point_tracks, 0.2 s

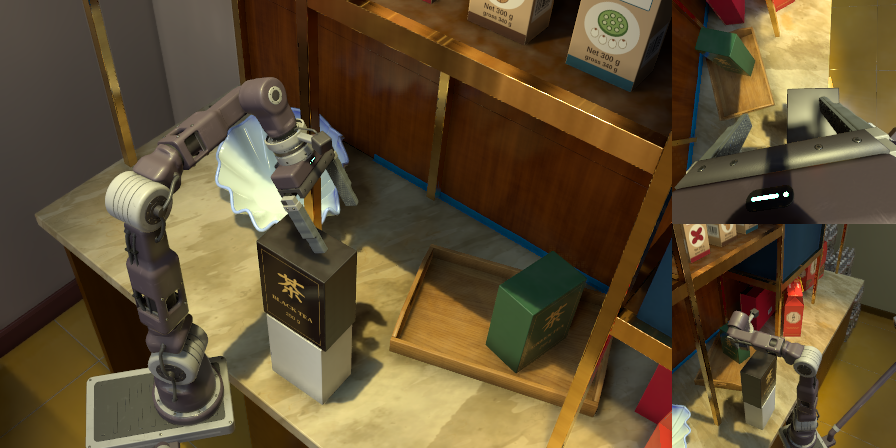R -3 -4 1357, 42 75 51, -44 66 -61, 110. Camera 2263, 0 -69 -73
0: (302.3, 164.9, 1.295)
1: (349.7, 196.1, 1.397)
2: (316.1, 246.8, 1.318)

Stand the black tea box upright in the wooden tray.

0: (279.0, 163.8, 1.297)
1: (327.3, 199.7, 1.395)
2: (283.7, 246.4, 1.320)
